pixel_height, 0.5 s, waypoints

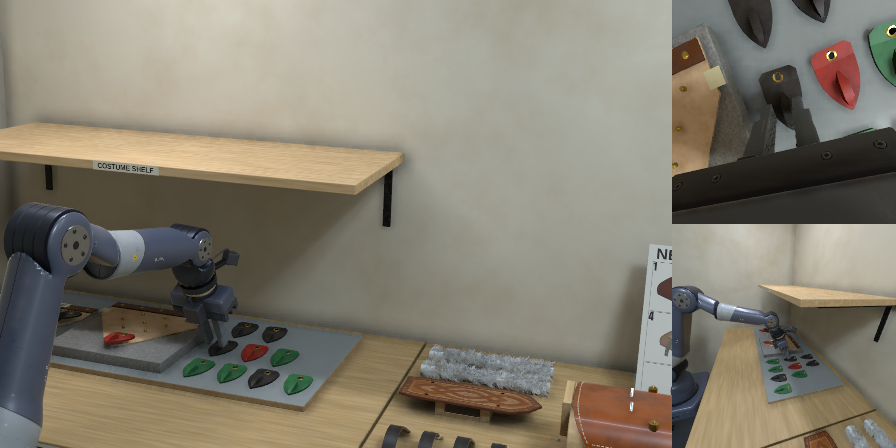R -210 643 1585, 16 91 37, 92 0 -40, 21. Base. Camera 684, 1 25 97, 100 -3 0

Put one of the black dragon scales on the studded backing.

R214343029500500500500 B500500500
